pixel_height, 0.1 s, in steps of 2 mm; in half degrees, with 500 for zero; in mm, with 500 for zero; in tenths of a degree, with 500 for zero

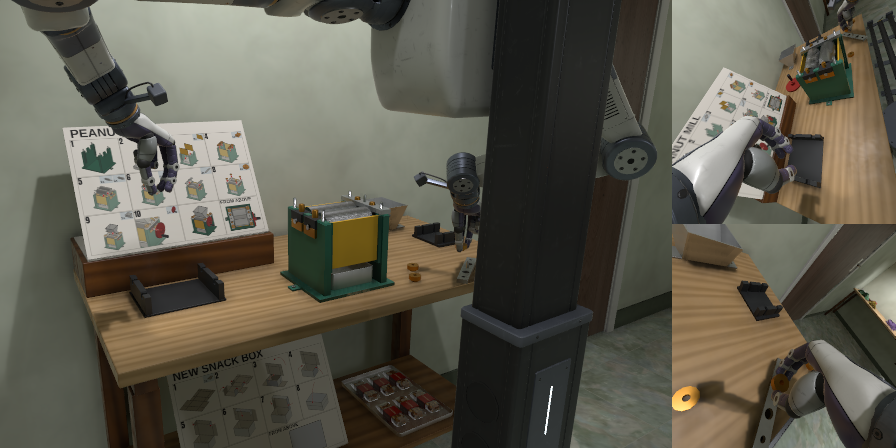R 315 414 1272, 0 100 0, 47 0 88, 20, tips 15 30 124, 24 66 125, 7 64 125, -10 42 56, -22 42 51. L -321 213 974, 0 100 0, -38 0 -92, 17, tips 15 -31 124, 24 -63 126, 7 -63 125, -10 -40 66, -21 -39 60. Base. Camera 1261, 0 28 96, 100 -1 0

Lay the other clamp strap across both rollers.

R453243424501500501485t501514496i499493498m500494497r500500500l500500500 L158185524500500500499t500499500m500500500r500500500l500500500
